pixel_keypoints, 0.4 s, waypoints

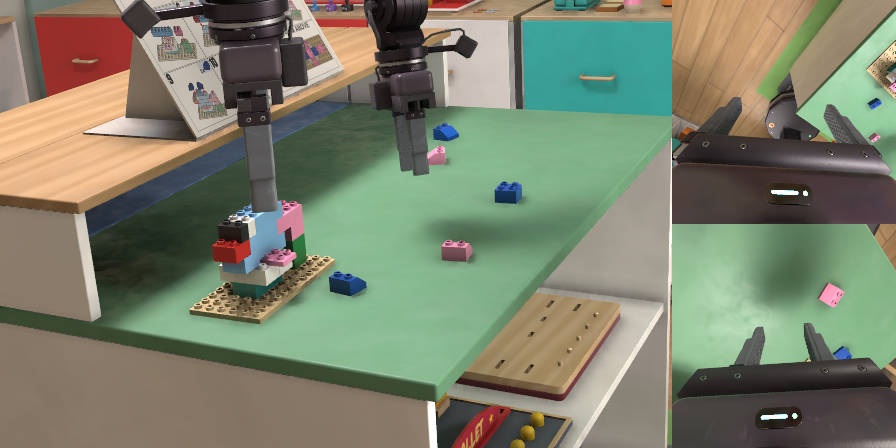R 103 -80 1479, 12 98 17, 20 14 -97, 52. L -63 -42 957, 8 94 33, -8 -33 94, 110. Base. Camera 519, -8 -94 -33

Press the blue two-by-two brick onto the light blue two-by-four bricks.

R622280546642398548637415551 L412218500 B500500500
